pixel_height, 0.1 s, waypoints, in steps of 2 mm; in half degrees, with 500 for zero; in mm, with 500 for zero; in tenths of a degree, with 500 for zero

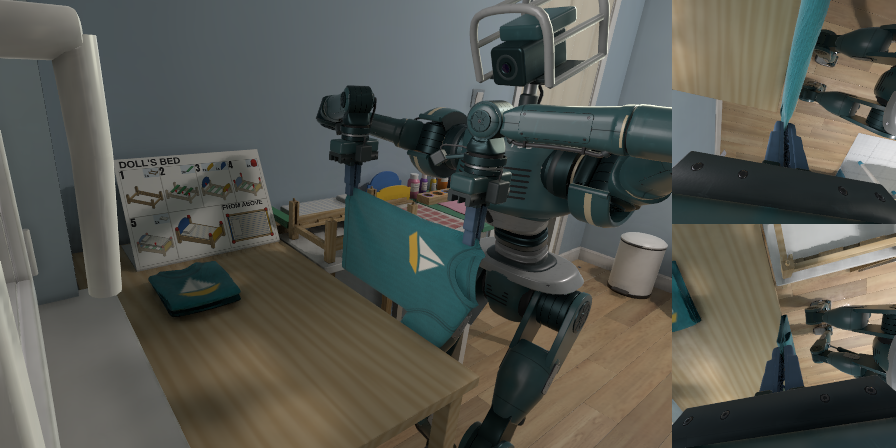R 52 281 1004, 0 100 1, 81 0 59, 4. L 259 281 723, 0 100 0, 81 0 59, 4. Base. Camera 1312, 2 35 94, 100 -5 0

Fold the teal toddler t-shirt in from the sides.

R344195509499500500496 L463246509500501500497 B500500500
